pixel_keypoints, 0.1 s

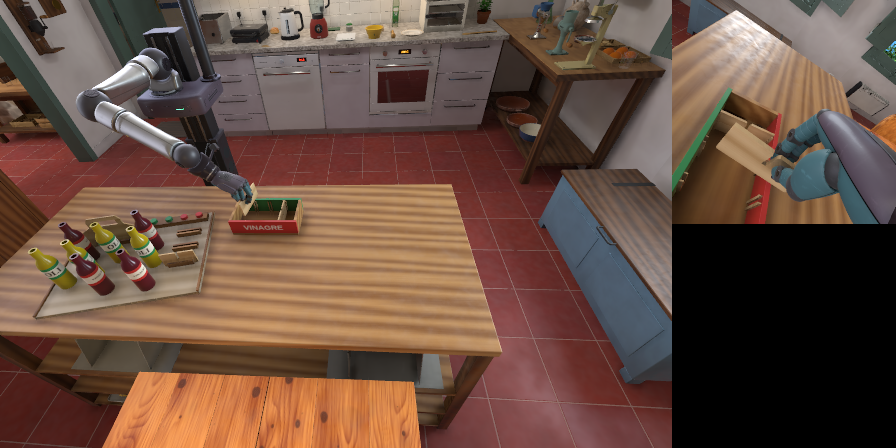R -325 -88 1140, 20 67 72, 95 2 -30, 0, tips 15 40 123, 23 53 125, 7 52 125, -10 42 56, -22 41 51. Base. Camera 860, -7 -72 -69

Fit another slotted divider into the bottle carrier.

R409425517420463517425462518t508546468i495476486m497474481r500501499l500501500 B500500500
